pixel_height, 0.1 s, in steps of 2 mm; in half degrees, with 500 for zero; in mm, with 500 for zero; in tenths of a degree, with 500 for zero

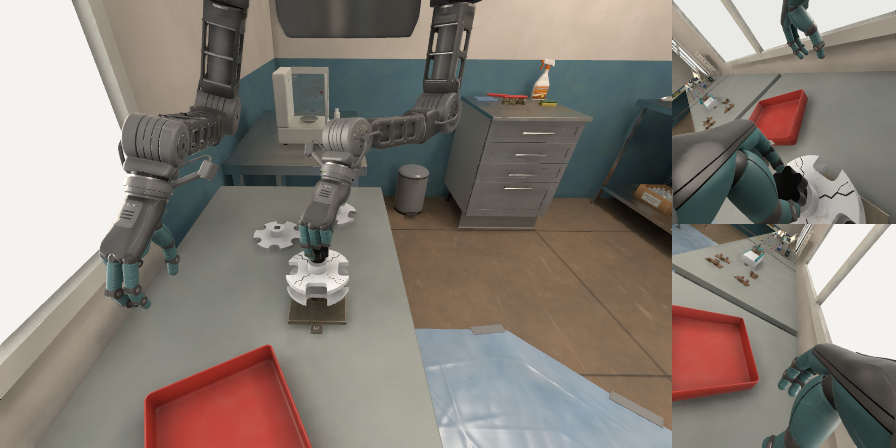R -283 353 358, 0 100 1, -27 1 -96, 57, tips 15 11 124, 24 82 125, 6 83 125, -10 40 66. L -36 384 490, -1 100 1, 42 0 91, 18, tips 14 -23 124, 15 -68 125, 7 -45 63, -10 -42 56. Base. Camera 1407, 0 55 83, 100 0 0

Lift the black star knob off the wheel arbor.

R156283527500500500501t500500500i500500500m500500500r500500500 L317246512499452499485t506457481i507542478m500500500r500500500 B500500500
